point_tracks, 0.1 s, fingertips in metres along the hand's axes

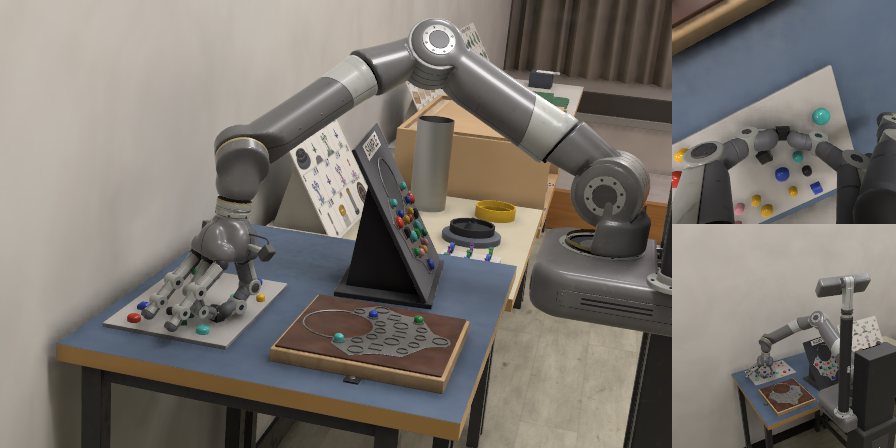R -203 156 1735, -17 97 19, -68 3 -74, 10, tips 0 -19 158, 30 120 161, 0 14 160, -30 120 161. Camera 1525, 8 -95 -29
0: (226.2, 247.1, 1.712)
1: (222.3, 314.2, 1.746)
2: (208.8, 315.9, 1.724)
3 thumb: (0.000, -0.019, 0.158)
4 index: (0.030, 0.120, 0.161)
5 middle: (0.000, 0.014, 0.160)
6 ring: (-0.030, 0.120, 0.161)

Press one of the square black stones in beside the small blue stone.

0: (230.3, 238.5, 1.707)
1: (224.0, 306.2, 1.738)
2: (215.1, 307.3, 1.723)
3 thumb: (0.000, -0.018, 0.157)
4 index: (0.030, 0.113, 0.166)
5 middle: (0.000, 0.012, 0.159)
6 ring: (-0.030, 0.115, 0.165)
